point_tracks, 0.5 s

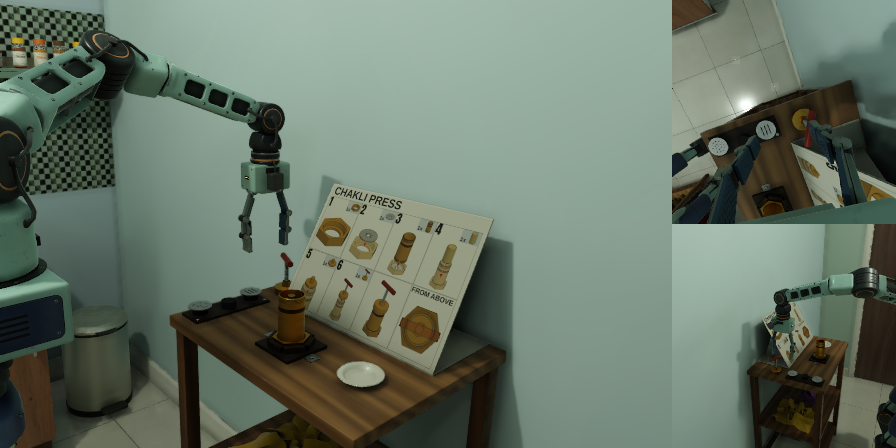R -162 38 1279, -3 96 27, 78 -15 61, 85. Base. Camera 501, 4 -97 -25
0: (264.6, 188.6, 1.246)
1: (245.1, 243.2, 1.247)
2: (283.7, 235.6, 1.311)
base: (0.000, 0.000, 0.000)

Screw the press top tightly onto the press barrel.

0: (264.8, 190.0, 1.253)
1: (254.9, 246.9, 1.236)
2: (272.9, 234.6, 1.333)
